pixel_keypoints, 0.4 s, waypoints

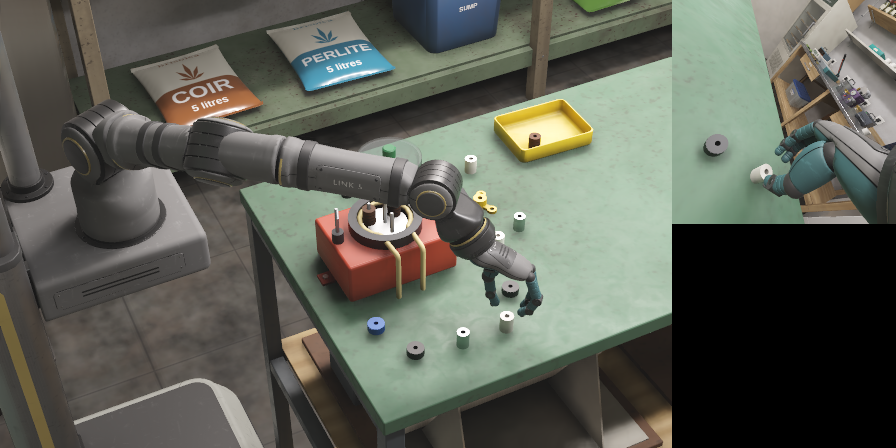R 244 111 1578, 5 76 65, 93 20 -30, 27, tips 13 19 105, 20 59 106, 5 59 106. Base. Camera 1173, -5 -76 -65

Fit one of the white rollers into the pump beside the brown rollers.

R672546513651633513686645512t500499500i500501500m500500500 B500500500
